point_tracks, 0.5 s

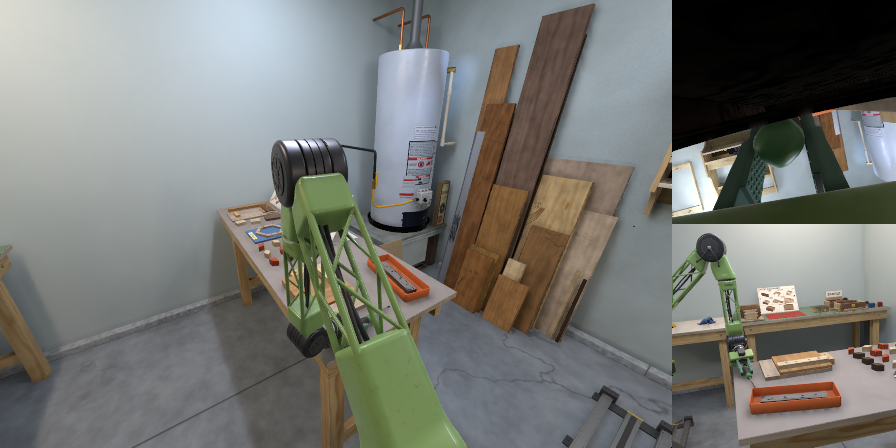R 89 336 905, 70 13 71, -65 -29 70, 33. Base. Camera 670, 0 -92 -38
0: (336.9, 327.2, 0.821)
1: (367.1, 326.4, 0.887)
2: (355.8, 317.8, 0.924)
base: (0.000, 0.000, 0.000)

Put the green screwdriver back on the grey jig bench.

0: (337.0, 327.0, 0.821)
1: (368.4, 327.8, 0.883)
2: (354.5, 317.4, 0.929)
